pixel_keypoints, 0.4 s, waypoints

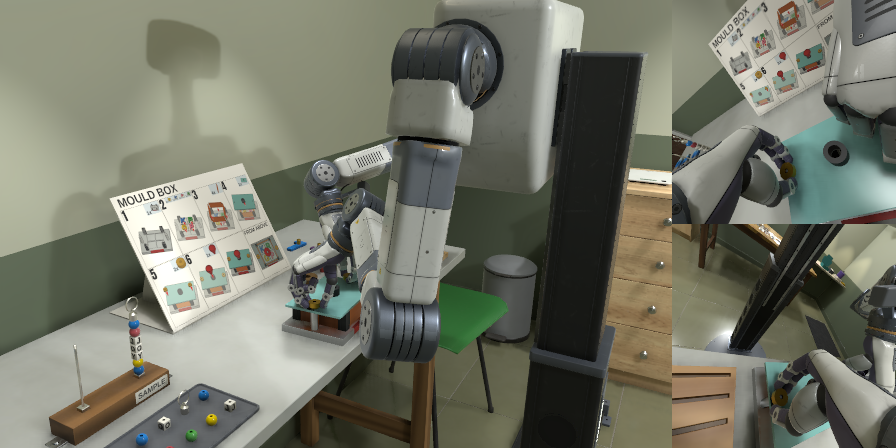R 29 112 1311, 0 95 30, 47 27 -84, 20, tips 15 26 124, 24 60 126, 7 62 126, -10 40 66, -21 39 59. L -41 153 1178, -1 96 29, 96 8 -25, 18, tips 16 -31 125, 24 -64 125, 7 -64 126, -10 -40 66, -21 -40 59. Base. Camera 574, 1 -95 -30

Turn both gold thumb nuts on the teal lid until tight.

R513496500514571495510576506t502518495i498490496m499490496r500500497l500500498 L478528501481617497475610504t502474491i498512496m499512495r500500495l500500497 B500500500
